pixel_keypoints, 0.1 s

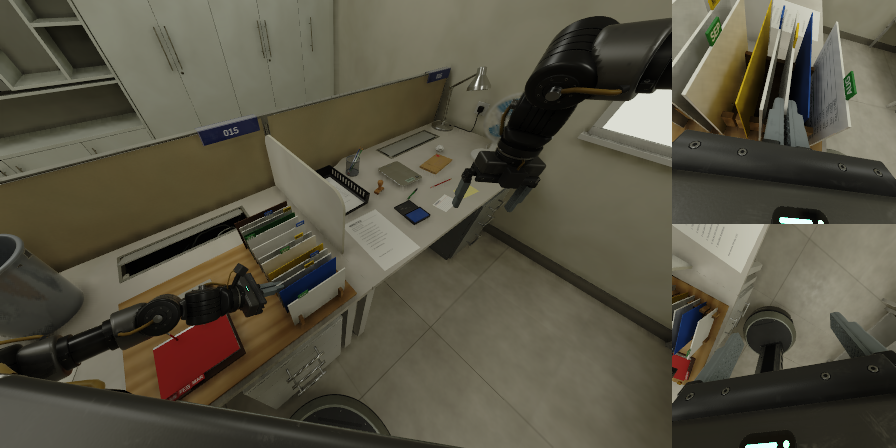R 347 -48 527, 0 69 72, 99 9 -9, 110. L -176 192 686, 67 0 74, 61 58 -55, 4. Base. Camera 776, 0 -69 -72

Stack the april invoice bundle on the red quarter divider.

R674399500 L395608468437596476434591469 B500500500
